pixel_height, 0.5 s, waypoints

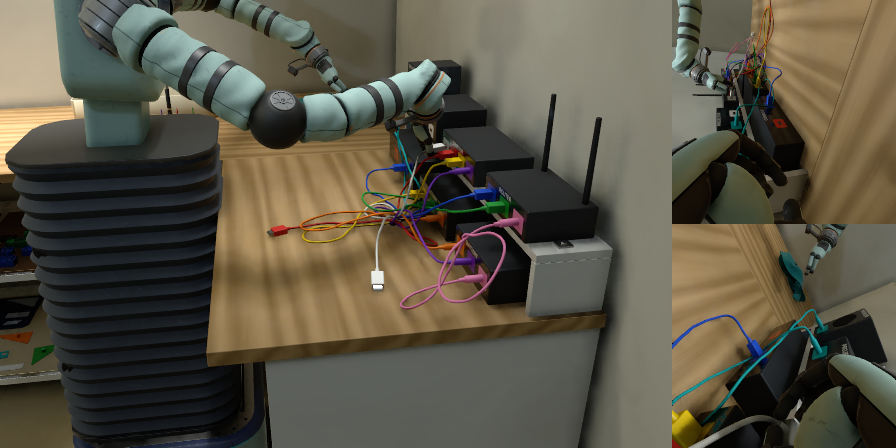R 178 414 1212, 28 95 13, -10 -10 99, 3, tips 15 23 90, 17 41 91, 6 37 62. L 17 413 1683, 60 79 14, -23 0 97, 8, tips 14 -25 90, 15 -54 92, 6 -37 62. Base. Camera 531, -1 43 90, 100 2 0

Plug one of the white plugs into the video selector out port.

R427151117500500500497t501514495i503488492m500500497 L344096118500500500499t500500500i500500500m500500499 B500501500
